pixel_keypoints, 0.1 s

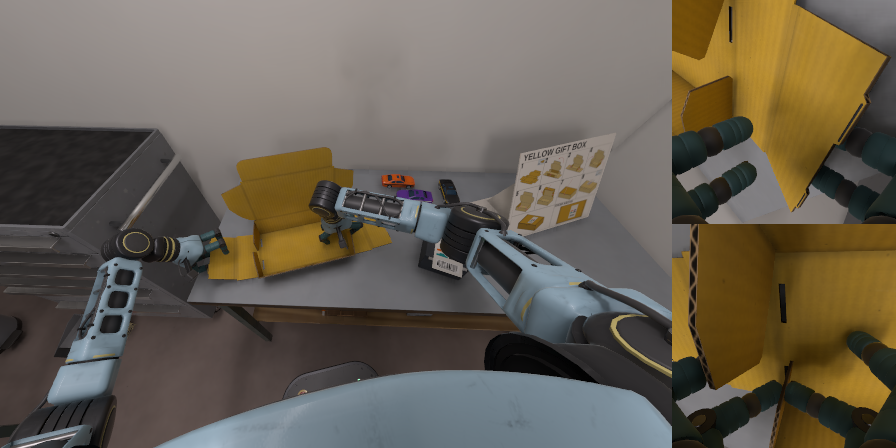R 18 25 723, 19 38 91, -95 32 6, 64, tips 19 -27 111, 19 53 127, -19 7 117, -19 -8 118. L -336 87 662, 45 17 88, -71 67 23, 39, tips 19 28 112, 19 -27 112, -19 -27 112, -19 26 110. Base. Head -12 53. Camera 623, 0 -60 -80

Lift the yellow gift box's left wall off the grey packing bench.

R497493517517507513495518516t500499500i500498503m500492495r500508494 L349524505387544489397529487t500499499i500500500m500500500r500503503 B500500500
